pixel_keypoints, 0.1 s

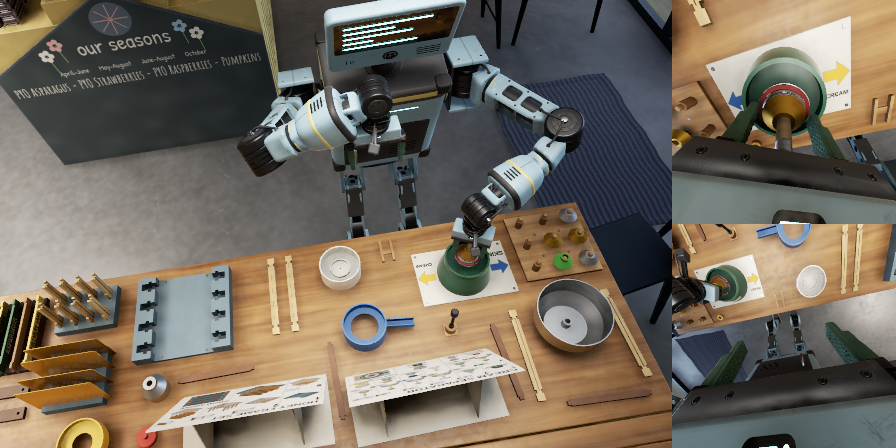R 101 -160 1276, 9 56 83, -98 17 -1, 110. L 397 79 1526, 9 56 83, -93 -25 27, 68. Base. Camera 1469, -8 -56 -83

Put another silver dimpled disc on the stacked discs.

L637501492 B500500500
